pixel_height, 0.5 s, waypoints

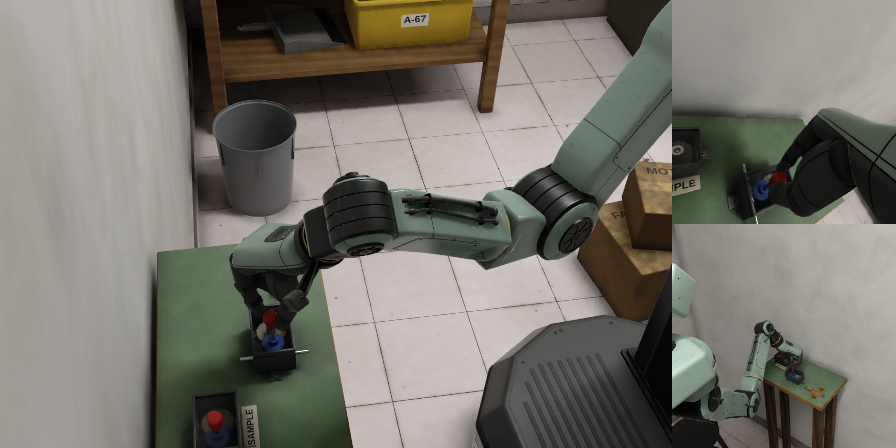R -86 846 710, 0 100 0, -80 0 60, 4, tips 20 39 149, 21 73 150, 8 53 81, -13 50 71. Base. Camera 932, 0 69 72, 100 0 0

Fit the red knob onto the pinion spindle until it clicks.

R270313082500500500496t501506499i501495499m500500500r500500500 B500500500
